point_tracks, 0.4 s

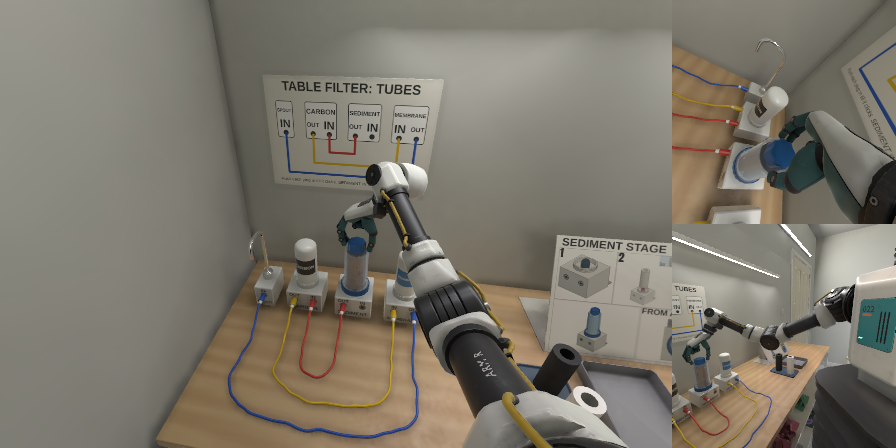R 56 50 827, 1 83 55, -88 -26 41, 54, tips 16 12 125, 24 81 126, 6 81 125, -10 41 59, -22 41 53. Base. Head -36 33. Camera 725, 0 -83 -55
0: (357.7, 202.3, 0.761)
1: (369.3, 246.4, 0.812)
2: (343.8, 238.3, 0.842)
3: (0.016, 0.012, 0.125)
4: (0.024, 0.081, 0.126)
5: (0.006, 0.081, 0.125)
6: (-0.010, 0.041, 0.059)
7: (-0.022, 0.041, 0.053)
base: (0.000, 0.000, 0.000)
head: (-0.621, 0.575)

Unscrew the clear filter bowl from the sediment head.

0: (357.9, 202.5, 0.760)
1: (360.6, 250.9, 0.797)
2: (351.9, 235.0, 0.855)
3: (0.015, 0.012, 0.125)
4: (0.024, 0.080, 0.125)
5: (0.006, 0.080, 0.125)
6: (-0.010, 0.041, 0.064)
7: (-0.022, 0.041, 0.057)
